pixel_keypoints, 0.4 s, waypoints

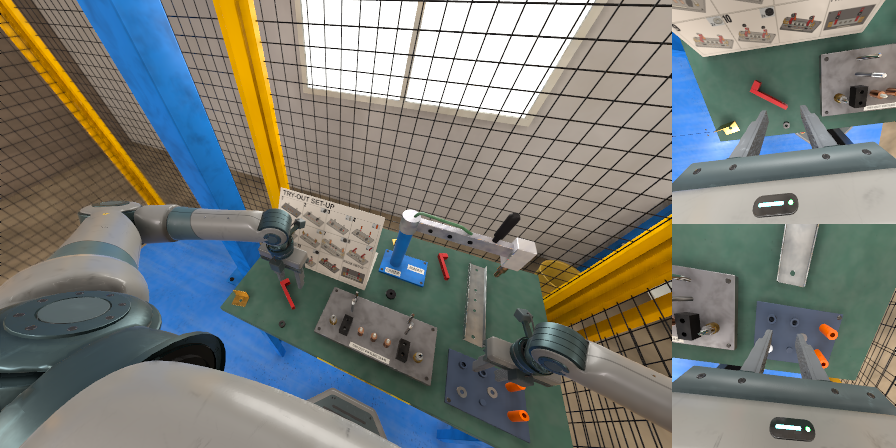R 411 399 608, 1 66 75, 92 29 -27, 44. L -145 182 724, 0 68 74, 92 28 -26, 60. Base. Camera 1667, 0 -68 -73

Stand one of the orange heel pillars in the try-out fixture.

R722724478675727478702744478 L448551500465589500444576500 B500500500
